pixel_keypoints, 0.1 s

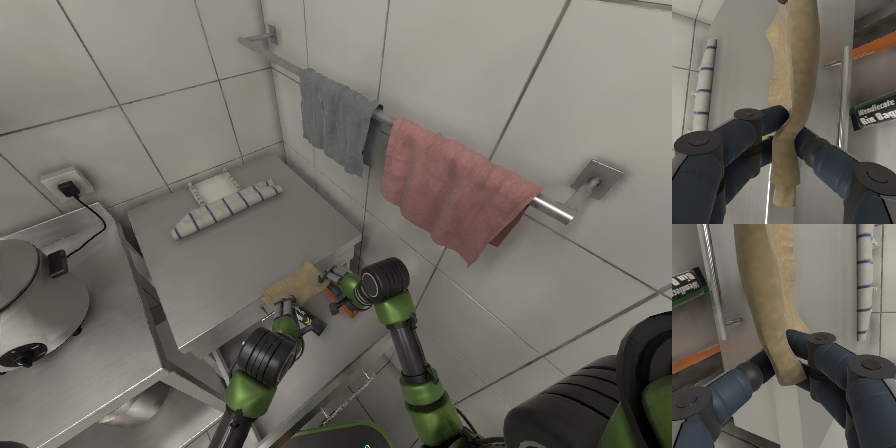R -26 153 742, -65 -8 76, -31 -88 -36, 0, tips 0 -9 146, 12 6 148, -12 7 148. L -117 206 695, -11 -35 93, 31 88 36, 0, tips 0 8 146, 12 -5 148, -12 -6 148. Base. Head -8 48. Camera 973, 0 -67 -74

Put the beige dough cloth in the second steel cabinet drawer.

R515615484486605489483595490t500520490i500484492m500485493 L442691482450643488446634490t500490496i500509496m500510496 E499500
